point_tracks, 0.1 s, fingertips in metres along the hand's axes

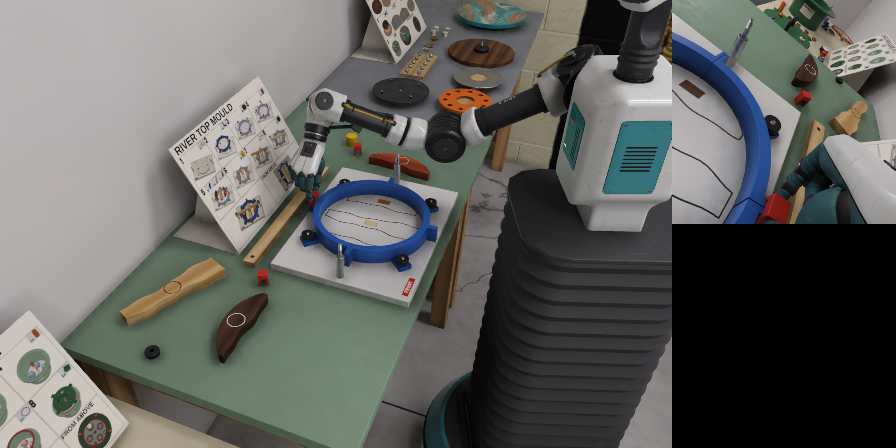R -60 -76 1555, 1 80 60, -40 55 -73, 8, tips 15 29 124, 15 60 126, 7 45 63, -10 43 56, -22 42 51. Base. Camera 970, -1 -79 -61
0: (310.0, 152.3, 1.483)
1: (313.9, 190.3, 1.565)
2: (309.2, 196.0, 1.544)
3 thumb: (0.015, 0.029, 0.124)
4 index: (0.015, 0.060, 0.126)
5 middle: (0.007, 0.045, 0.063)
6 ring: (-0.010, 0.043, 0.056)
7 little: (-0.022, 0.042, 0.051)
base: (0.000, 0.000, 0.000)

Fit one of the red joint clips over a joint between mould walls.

0: (310.0, 154.5, 1.487)
1: (313.2, 193.1, 1.566)
2: (309.9, 197.2, 1.551)
3 thumb: (0.017, 0.048, 0.118)
4 index: (0.019, 0.040, 0.118)
5 middle: (0.007, 0.045, 0.062)
6 ring: (-0.010, 0.044, 0.055)
7 little: (-0.021, 0.042, 0.051)
